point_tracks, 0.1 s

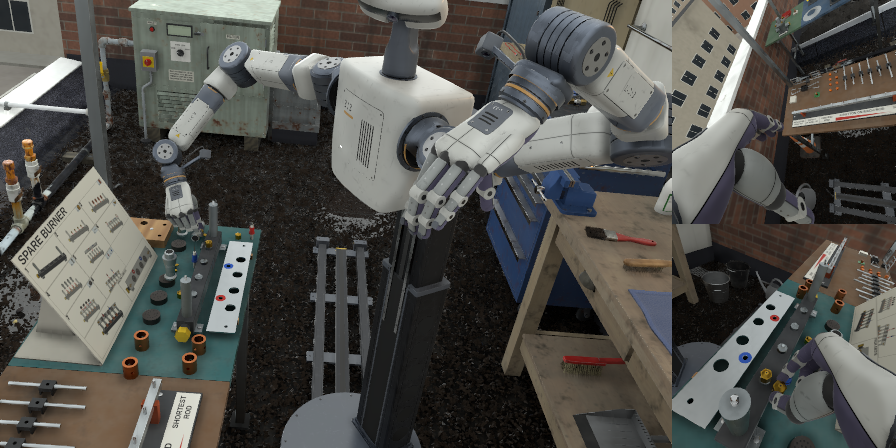R -374 16 1623, 30 79 53, 10 53 -84, 4, tips 15 33 124, 16 60 125, 7 44 68, -9 40 59, -21 40 54. L 137 -17 708, -10 85 51, 87 -18 47, 96, tips 15 12 123, 21 -106 124, 4 -106 125, -13 -107 122, -28 -104 102. Base. Camera 1832, 10 -85 -52
0: (179.1, 192.8, 1.560)
1: (198.8, 226.5, 1.634)
2: (198.0, 231.1, 1.613)
3: (0.015, 0.033, 0.124)
4: (0.016, 0.060, 0.125)
5: (0.007, 0.044, 0.068)
6: (-0.009, 0.040, 0.059)
7: (-0.021, 0.040, 0.054)
10: (471.8, 114.1, 0.646)
11: (486.0, 201.3, 0.735)
12: (410.5, 217.7, 0.681)
13: (0.015, 0.012, 0.123)
14: (0.021, -0.106, 0.124)
15: (0.004, -0.106, 0.125)
16: (-0.013, -0.107, 0.122)
17: (-0.028, -0.104, 0.102)
base: (0.000, 0.000, 0.000)

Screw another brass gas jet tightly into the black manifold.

0: (179.2, 194.2, 1.525)
1: (199.0, 227.1, 1.603)
2: (199.6, 231.1, 1.587)
3: (0.016, 0.046, 0.120)
4: (0.017, 0.048, 0.121)
5: (0.007, 0.044, 0.065)
6: (-0.010, 0.041, 0.057)
7: (-0.021, 0.041, 0.052)
10: (471.0, 114.6, 0.646)
11: (485.3, 201.7, 0.734)
12: (409.8, 218.2, 0.680)
